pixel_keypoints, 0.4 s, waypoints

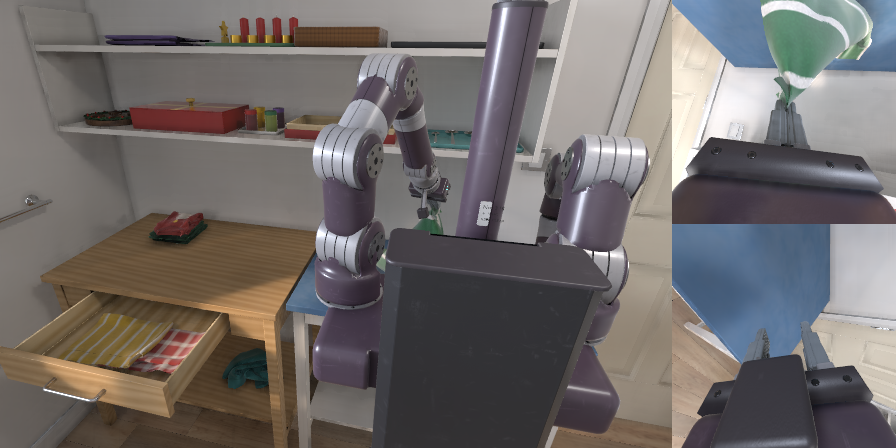R 520 215 1036, 28 24 93, 22 -96 18, 47. L 285 -60 1059, 40 37 84, -85 -20 49, 3. Base. Camera 1537, 1 -91 -42

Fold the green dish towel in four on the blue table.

R692609500682631500685595500 L592403440599431445605433448
